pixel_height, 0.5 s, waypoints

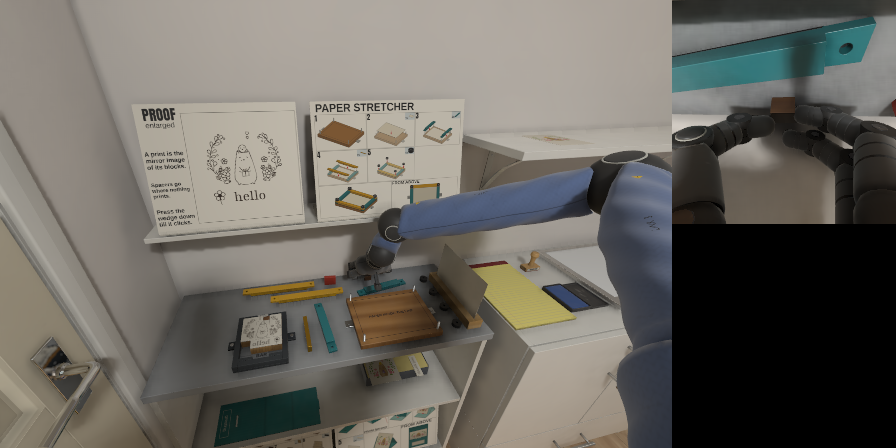R 109 618 782, -6 76 65, -100 0 -9, 13, tips 0 -21 159, 15 19 160, -15 9 160. Base. Head -16 28. Camera 639, 0 47 88, 100 0 0

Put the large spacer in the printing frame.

R366269030500500500487t500506497i500496498m500497498 B500500500
